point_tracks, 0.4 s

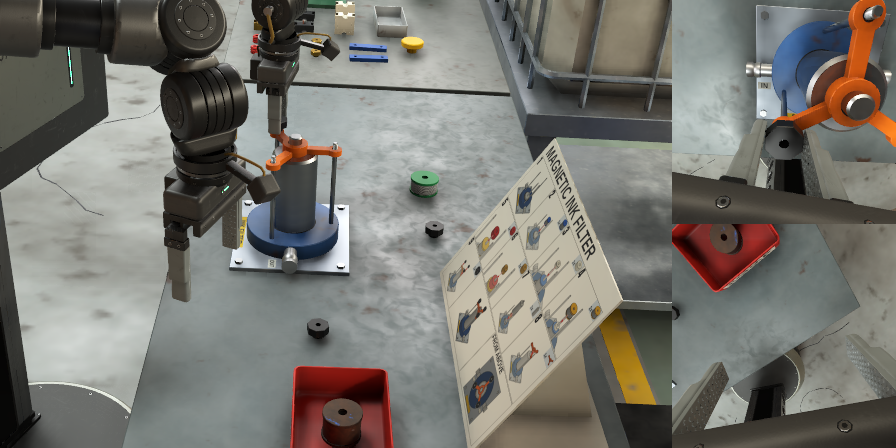R -151 46 1168, -5 85 53, -38 47 -80, 110. L -99 -174 1688, -5 85 53, -18 51 -84, 33. Base. Camera 947, 5 -85 -53
0: (204.7, 172.7, 1.104)
1: (232.0, 235.4, 1.219)
2: (178.4, 291.3, 1.116)
10: (278.0, 54.0, 1.625)
11: (273.0, 127.0, 1.666)
12: (280.1, 113.7, 1.711)
base: (0.000, 0.000, 0.000)

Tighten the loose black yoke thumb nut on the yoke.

0: (204.7, 172.9, 1.104)
1: (232.1, 235.5, 1.219)
2: (178.4, 291.5, 1.116)
10: (278.1, 54.0, 1.625)
11: (272.0, 129.0, 1.660)
12: (281.2, 111.9, 1.717)
